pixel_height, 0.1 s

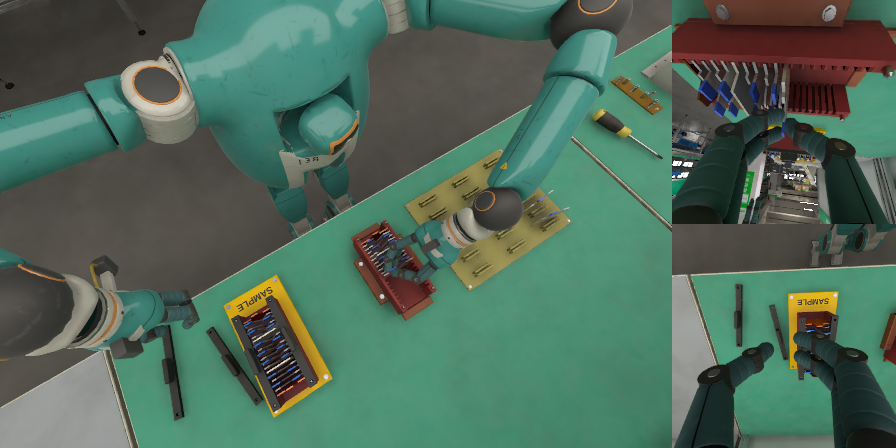R -266 478 22, 0 100 0, 85 0 53, 21, tips 0 -20 145, 12 18 147, -12 18 147. L 107 625 139, -59 77 -24, 45 7 -89, 0, tips 0 7 145, 12 -7 146, -12 -6 146. Base. Camera 713, -3 93 36, 100 3 0

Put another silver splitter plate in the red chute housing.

R170323236500500500501t500500500i500501500m500501500 L394268083500500500500t500478487i500519490m500519490 B500500500
